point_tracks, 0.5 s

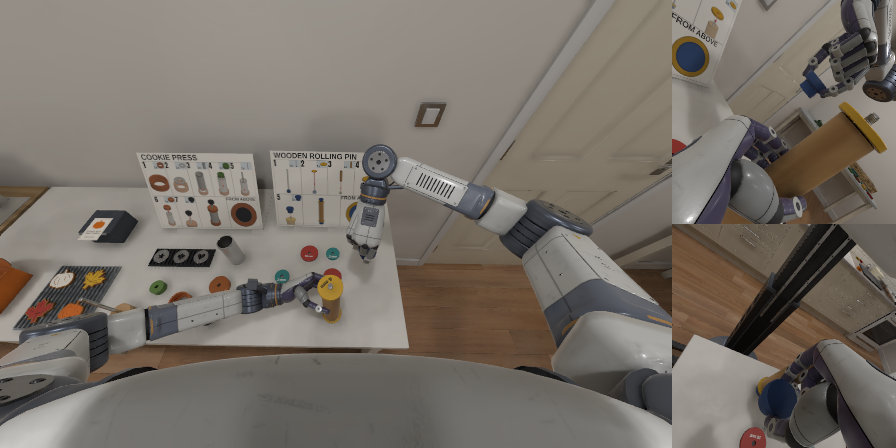R 81 67 572, -1 58 82, -25 79 -56, 24, tips 15 20 124, 15 73 125, 6 45 62, -10 43 56, -22 42 51. L -13 202 601, 86 43 -26, -50 71 -49, 41, tips 15 -15 124, 21 -71 125, 4 -71 125, -12 -72 121, -28 -68 109. Base. Head 0 54. Camera 770, 0 -58 -81
0: (373.9, 222.0, 0.474)
1: (368.3, 242.1, 0.585)
2: (365.4, 256.9, 0.560)
3: (0.015, 0.020, 0.124)
4: (0.015, 0.073, 0.125)
5: (0.006, 0.045, 0.062)
6: (-0.010, 0.043, 0.056)
7: (-0.022, 0.042, 0.051)
10: (293.8, 276.2, 0.632)
11: (324.4, 308.4, 0.586)
12: (336.0, 288.5, 0.616)
13: (0.015, -0.015, 0.124)
14: (0.021, -0.071, 0.125)
15: (0.004, -0.071, 0.125)
16: (-0.012, -0.072, 0.121)
17: (-0.028, -0.068, 0.109)
base: (0.000, 0.000, 0.000)
head: (-0.002, 0.949)

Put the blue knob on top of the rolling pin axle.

0: (351.5, 227.0, 0.402)
1: (344.1, 253.1, 0.506)
2: (352.0, 262.5, 0.493)
3: (0.017, 0.038, 0.120)
4: (0.017, 0.057, 0.121)
5: (0.006, 0.045, 0.063)
6: (-0.010, 0.042, 0.057)
10: (293.6, 276.2, 0.632)
11: (325.7, 305.9, 0.590)
12: (334.5, 290.9, 0.612)
13: (0.017, -0.048, 0.116)
14: (0.020, -0.055, 0.121)
15: (0.004, -0.062, 0.122)
16: (-0.012, -0.068, 0.120)
17: (-0.027, -0.067, 0.109)
